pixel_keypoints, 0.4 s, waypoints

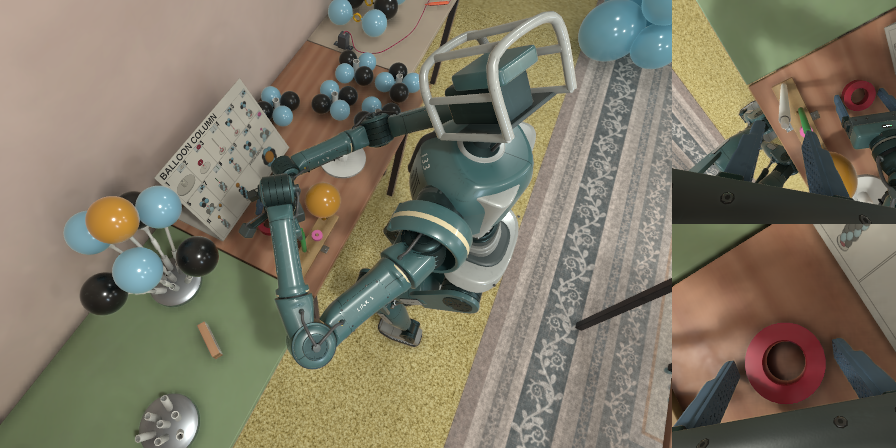R -202 -8 1267, -30 67 67, -71 -63 32, 94. L -115 30 987, 0 45 89, -39 -82 42, 39. Base. Camera 1144, 0 -46 -89

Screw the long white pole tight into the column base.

R442454502443509505425482498 L446481500 B500500500
